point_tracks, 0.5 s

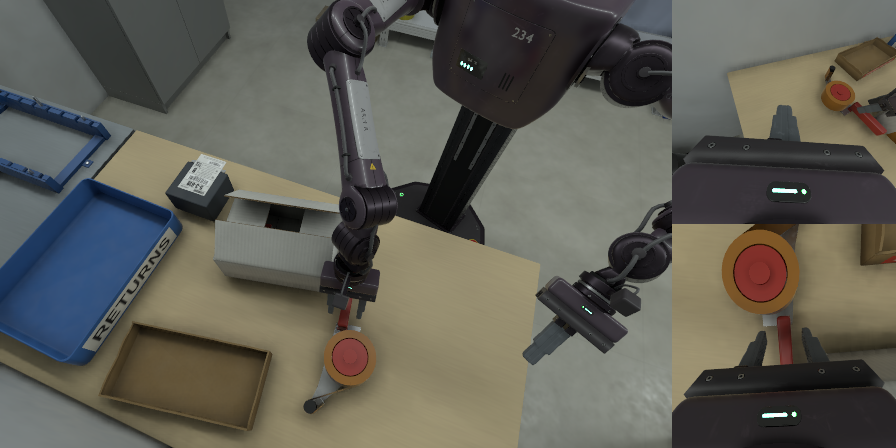R 20 183 773, -7 74 67, -98 -16 8, 50. L 314 208 577, -60 76 24, -68 -65 34, 0. Base. Camera 834, 1 -48 -88
0: (349.8, 272.3, 0.692)
1: (360.7, 311.5, 0.770)
2: (328.4, 305.4, 0.776)
10: (589.5, 300.1, 0.549)
11: (526.3, 348.8, 0.580)
12: (537.1, 358.4, 0.573)
base: (0.000, 0.000, 0.000)

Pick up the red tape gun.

0: (347.7, 289.1, 0.725)
1: (358.3, 325.1, 0.803)
2: (327.4, 319.0, 0.809)
10: (589.5, 300.5, 0.549)
11: (526.2, 349.1, 0.580)
12: (537.1, 358.7, 0.573)
